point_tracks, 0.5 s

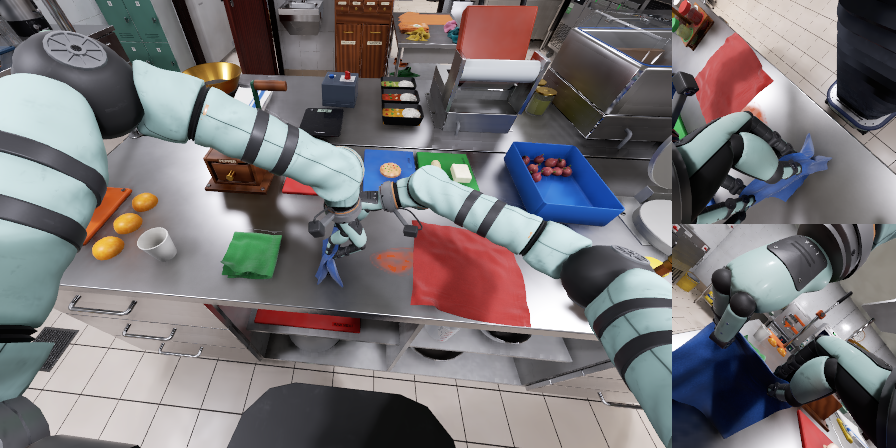R 6 -5 594, -49 53 69, -87 -37 -33, 0, tips 13 29 105, 19 41 105, 4 41 105. L -1 61 539, -49 53 69, -87 -37 -33, 0, tips 12 -27 105, 18 -39 105, 4 -40 106. Base. Head 6 46. Camera 1424, -1 -64 -77
0: (368.1, 188.8, 0.511)
1: (341.4, 222.6, 0.597)
2: (333.9, 219.4, 0.591)
3: (0.013, 0.029, 0.105)
4: (0.019, 0.041, 0.105)
5: (0.004, 0.041, 0.105)
10: (367.7, 221.7, 0.456)
11: (330.1, 250.5, 0.536)
12: (338.5, 253.7, 0.543)
13: (0.012, -0.027, 0.105)
14: (0.018, -0.039, 0.105)
15: (0.004, -0.040, 0.106)
base: (0.000, 0.000, 0.000)
head: (0.098, 0.799)

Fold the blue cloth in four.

0: (385.1, 195.9, 0.523)
1: (356.6, 228.1, 0.610)
2: (349.5, 224.9, 0.603)
3: (0.014, 0.047, 0.098)
4: (0.016, 0.028, 0.099)
5: (0.004, 0.036, 0.103)
10: (386.7, 229.0, 0.469)
11: (347.4, 256.1, 0.549)
12: (355.3, 259.1, 0.556)
13: (0.015, -0.047, 0.098)
14: (0.016, -0.029, 0.100)
15: (0.004, -0.034, 0.102)
head: (0.100, 0.799)
